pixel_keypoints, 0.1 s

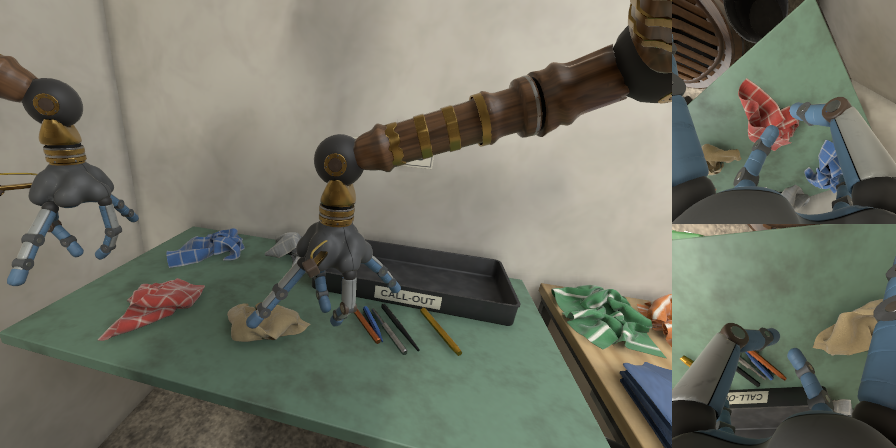R -10 163 630, -6 93 35, -44 -34 83, 23, tips 0 -21 179, 146 0 158, 0 21 179, -146 0 157. L -506 53 683, -5 93 36, -100 -8 6, 29, tips 0 25 179, 146 0 157, 0 -24 179, -146 0 157. Base. Camera 485, 6 -93 -36

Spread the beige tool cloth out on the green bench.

R492541517493636512485614522t500500500i500500500m500500500r500500500 L240453500243535500264538500t500500500i500500500m500500500r499500499 B500500500
